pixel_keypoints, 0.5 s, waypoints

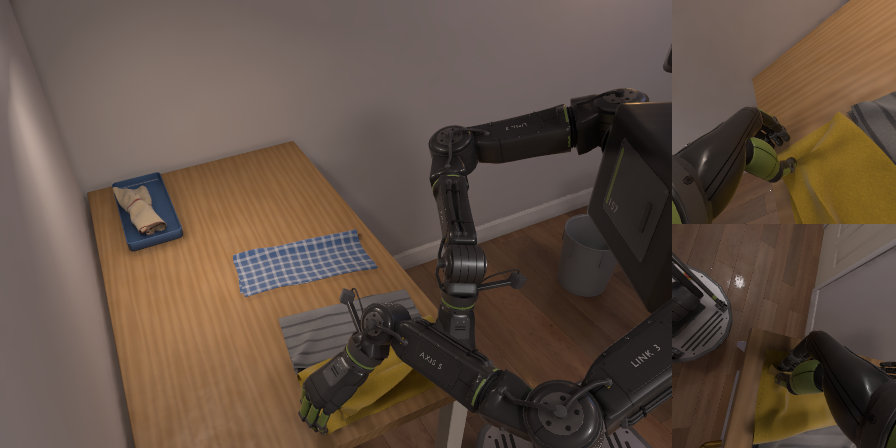R 225 251 1084, -7 45 89, 2 89 -45, 0, tips 14 40 125, 18 53 126, 5 52 126, -13 47 121, -28 49 110. L -17 330 993, 2 76 65, 90 -30 33, 27, tips 15 -26 124, 21 -67 125, 4 -68 125, -12 -68 121, -27 -70 109. Base. Camera 1672, -4 -80 -60

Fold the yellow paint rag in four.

R630664500t503522491i501485494m500493497r500500500l500501500 L483697479499753478472770476t500501500i500500500m500500500r500500500l500500500 B500500500
